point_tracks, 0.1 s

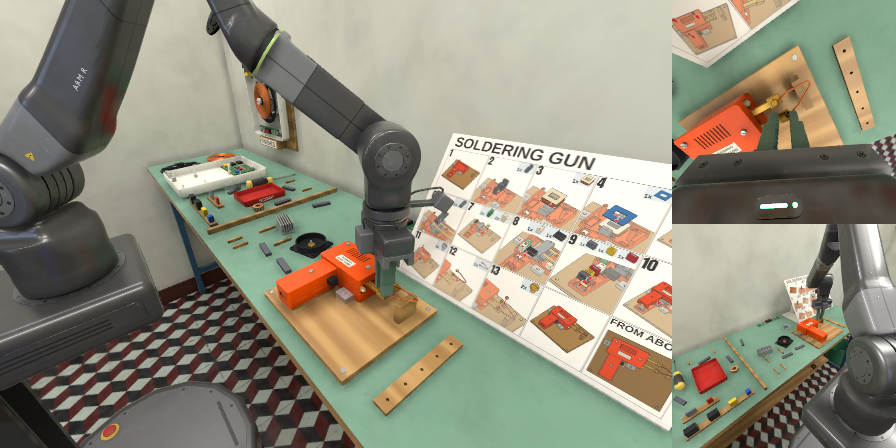R 81 102 517, 5 88 46, 21 44 -87, 14. Base. Camera 402, -5 -88 -47
0: (384.8, 220.6, 0.462)
1: (379.7, 277.4, 0.532)
2: (386.8, 289.9, 0.503)
base: (0.000, 0.000, 0.000)

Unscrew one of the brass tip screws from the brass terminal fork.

0: (384.7, 220.6, 0.462)
1: (384.0, 277.2, 0.532)
2: (381.8, 290.0, 0.503)
